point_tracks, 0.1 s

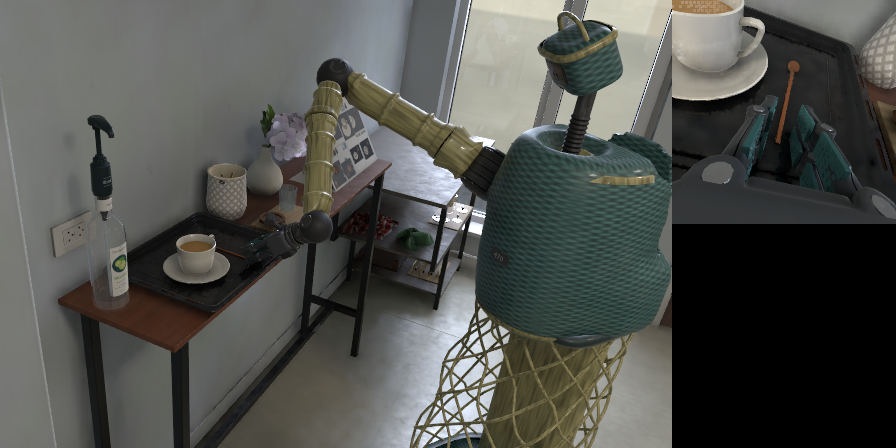R -233 77 1673, -79 30 54, 42 -37 83, 28. Base. Camera 1878, 10 -89 -45
0: (283.3, 238.1, 1.608)
1: (246.8, 254.2, 1.653)
2: (256.1, 247.1, 1.693)
base: (0.000, 0.000, 0.000)

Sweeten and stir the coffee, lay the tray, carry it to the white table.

0: (284.3, 234.0, 1.602)
1: (247.7, 250.2, 1.647)
2: (257.0, 243.2, 1.686)
